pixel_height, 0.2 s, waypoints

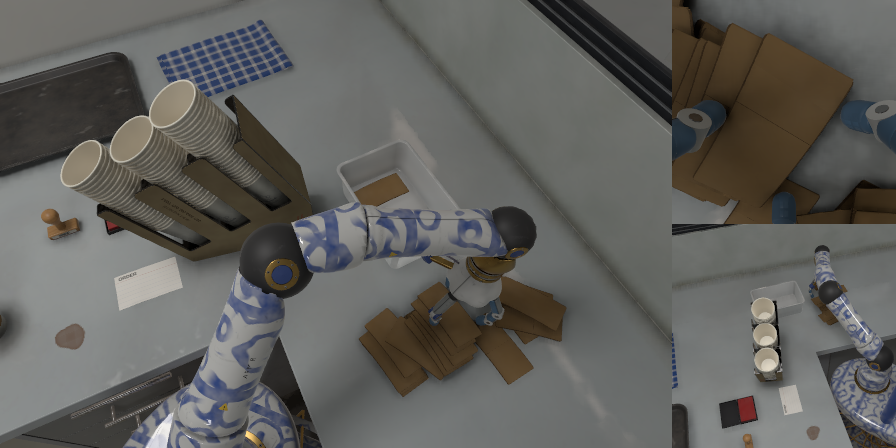R 204 802 299, -10 99 -6, 84 12 52, 84, tips 0 -50 147, 43 25 147, -43 25 147. Base. Camera 831, -2 86 52, 100 3 0

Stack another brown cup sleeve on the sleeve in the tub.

R455306029500500500492t500506500i495497500m505497500 B500500500
